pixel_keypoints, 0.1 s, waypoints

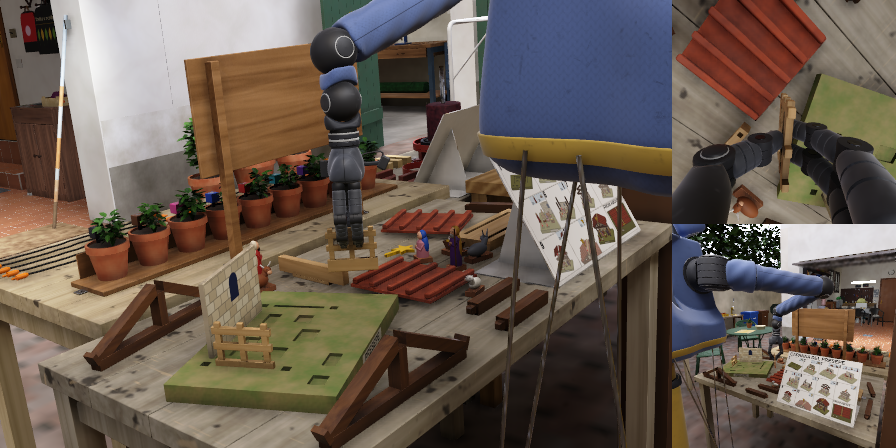R 30 24 1499, 8 98 19, -7 20 -98, 0, tips 0 -11 176, 15 11 177, -15 10 178. Base. Camera 554, -9 -96 -26

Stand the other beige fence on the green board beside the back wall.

R476442464481532466478537462t500517491i500487494m500486494 B500500500
